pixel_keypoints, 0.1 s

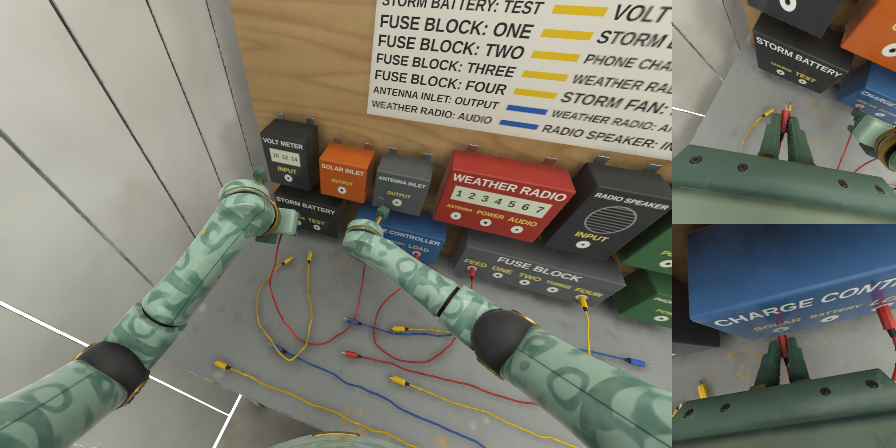R 96 66 751, 19 15 97, 94 24 -23, 11. L -123 6 618, 8 14 99, 99 12 -10, 11. Base. Head 0 47. Camera 1477, 0 -68 -74

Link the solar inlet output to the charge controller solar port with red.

R530524508530528505537531509 L429490500451504501442501499
